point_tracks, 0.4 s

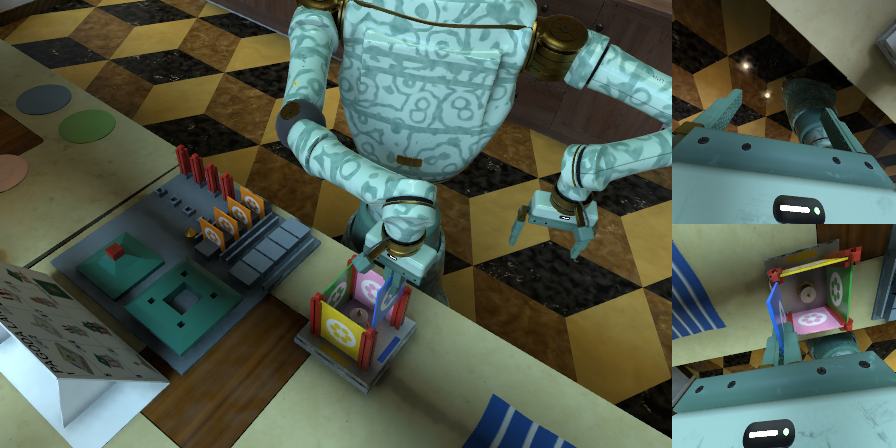R 100 109 937, -4 67 75, -79 -47 38, 3. L 414 42 1054, -5 66 75, -97 -20 11, 110. Base. Camera 1009, 5 -67 -74
0: (400.4, 241.5, 0.848)
1: (397.0, 288.2, 0.933)
2: (386.1, 281.5, 0.942)
10: (565.9, 202.3, 0.964)
11: (510.1, 237.1, 1.061)
12: (576.6, 250.7, 1.047)
base: (0.000, 0.000, 0.000)

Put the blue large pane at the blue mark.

0: (399.9, 243.9, 0.853)
1: (395.8, 289.7, 0.939)
2: (386.5, 283.9, 0.946)
10: (565.8, 202.3, 0.964)
11: (510.1, 237.1, 1.061)
12: (576.5, 250.7, 1.047)
